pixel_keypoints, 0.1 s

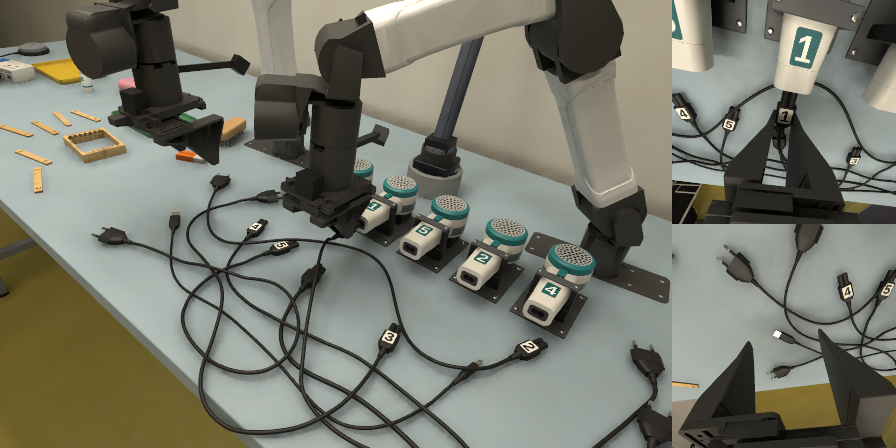R -212 -112 703, -2 83 56, 80 34 -49, 75. L 11 6 657, -10 84 54, 77 41 -50, 19. Camera 1269, 6 -83 -55

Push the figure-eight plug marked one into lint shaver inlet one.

R349270500 L518387505516509508501496500
